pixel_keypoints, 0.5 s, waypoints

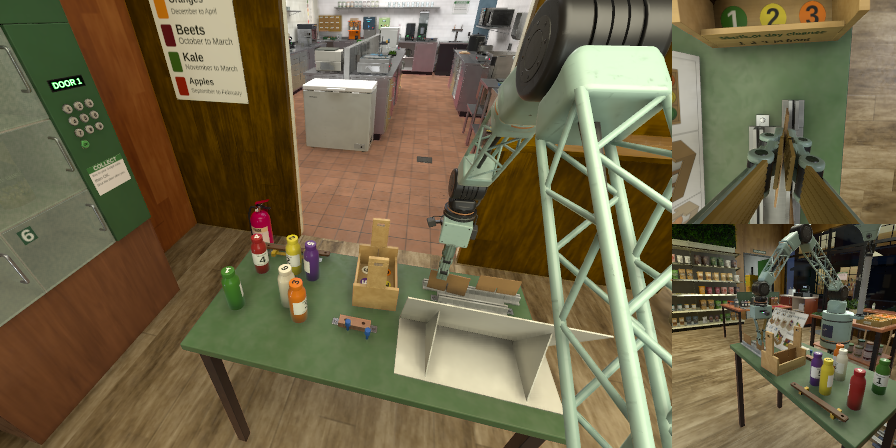R 365 167 1025, 0 82 57, 35 -54 77, 2. Base. Camera 814, 0 -82 -57

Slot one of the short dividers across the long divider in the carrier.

R609519481602562486602559479
